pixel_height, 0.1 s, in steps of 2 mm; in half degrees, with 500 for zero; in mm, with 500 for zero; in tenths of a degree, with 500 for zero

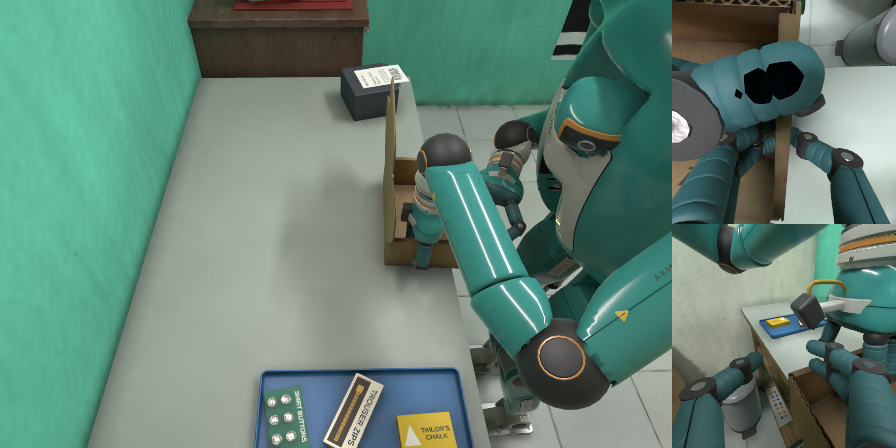R 240 611 498, -42 17 -89, -90 -3 43, 49, tips 0 -32 145, 12 32 146, -12 35 147. L 145 673 507, -3 100 3, -6 3 -100, 3, tips 0 10 144, 12 -10 145, -12 -10 145. Base. Camera 1500, 0 76 65, 100 0 0

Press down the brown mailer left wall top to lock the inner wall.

R477218452504495500451t500532488i500475492m500471492 L415255415500500500497t500475485i500522489m500521489
